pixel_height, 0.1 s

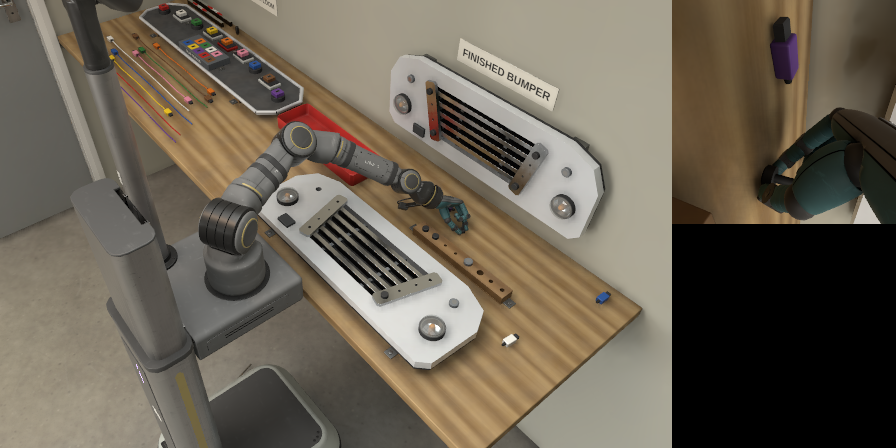R 333 1151 1148, 44 72 -54, 78 0 63, 5, tips 13 27 104, 13 51 106, 6 37 59. Base. Camera 1162, 0 70 71, 100 0 0

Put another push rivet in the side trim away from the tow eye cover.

R461226020514501512495t501510498i502487495m500500497 B500500500
